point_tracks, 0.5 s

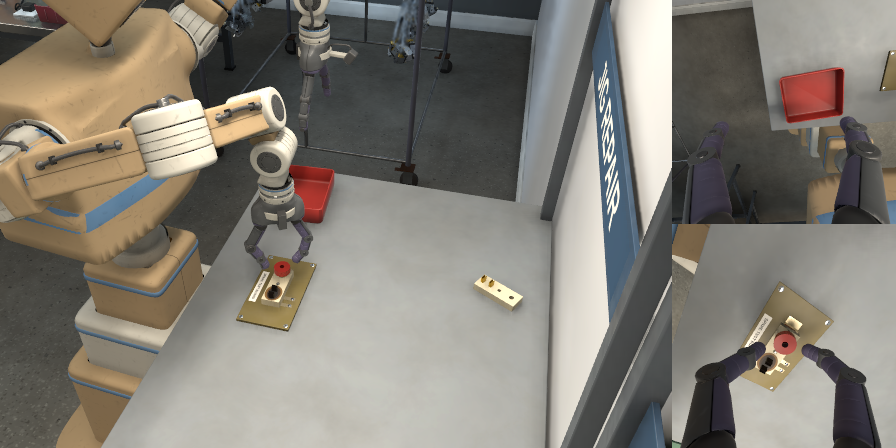R -101 64 1206, -1 77 63, 96 -17 22, 42, tips 0 -30 146, 0 29 146. L -42 -244 1363, 0 77 64, -31 60 -73, 126, tips 0 75 146, 0 -74 147. Base. Camera 1699, 0 -77 -64
0: (276.6, 206.5, 1.130)
1: (263.2, 261.1, 1.199)
2: (296.2, 254.9, 1.213)
3: (0.000, -0.030, 0.146)
4: (0.000, 0.029, 0.146)
10: (313.9, 51.4, 1.287)
11: (302.7, 122.9, 1.309)
12: (326.0, 89.6, 1.417)
13: (0.000, 0.075, 0.146)
14: (0.000, -0.074, 0.147)
base: (0.000, 0.000, 0.000)

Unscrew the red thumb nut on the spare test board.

0: (278.3, 215.2, 1.142)
1: (269.0, 268.0, 1.213)
2: (293.7, 263.3, 1.223)
3: (0.000, -0.020, 0.146)
4: (0.000, 0.021, 0.147)
10: (313.7, 51.4, 1.287)
11: (302.7, 122.9, 1.309)
12: (326.0, 89.5, 1.417)
